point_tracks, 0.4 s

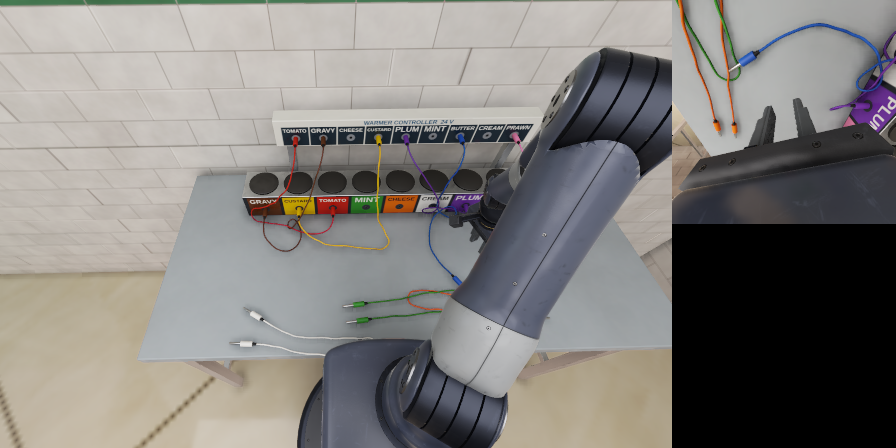R 377 52 797, 16 51 84, -36 -77 53, 28. Base. Head 0 55. Camera 1571, 0 -57 -82
0: (490.6, 218.7, 0.695)
1: (483.6, 250.0, 0.784)
2: (472.5, 235.4, 0.809)
base: (0.000, 0.000, 0.000)
head: (0.001, 0.959)

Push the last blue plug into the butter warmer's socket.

0: (481.3, 228.9, 0.699)
1: (469.4, 264.0, 0.779)
2: (472.0, 249.0, 0.804)
